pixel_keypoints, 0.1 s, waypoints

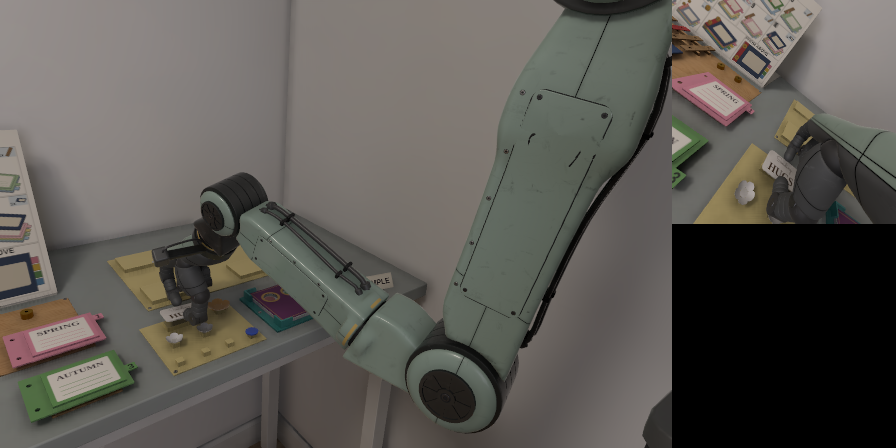R -248 145 778, -9 92 39, -65 -35 68, 15, tips 23 32 129, 24 79 131, 8 53 79, -13 50 70. Base. Camera 461, 8 -93 -37

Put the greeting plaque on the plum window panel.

R358529507362630513357622500t500503498i501494498m500501498r500500500 B500500500
